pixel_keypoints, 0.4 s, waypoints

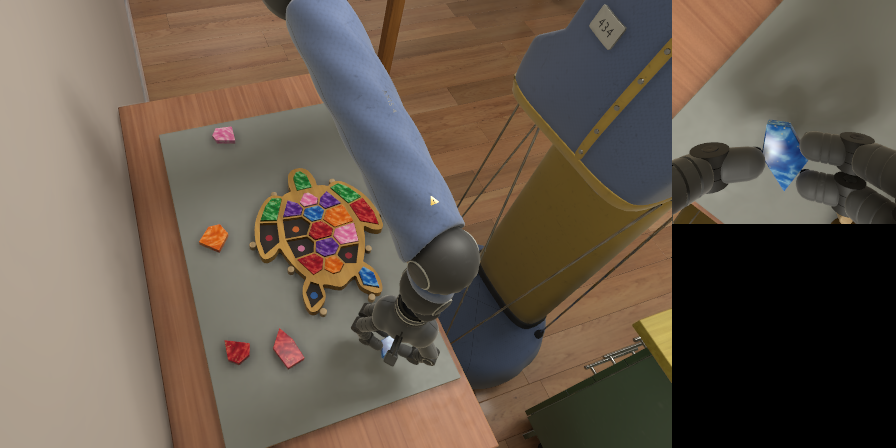R 102 229 920, -11 52 85, -87 -46 17, 23, tips 0 -25 159, 15 20 160, -15 20 160. Camera 1813, 8 -53 -84

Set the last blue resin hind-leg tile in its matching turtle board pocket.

R541621514533665511528645517t500504498i500497498m500497498
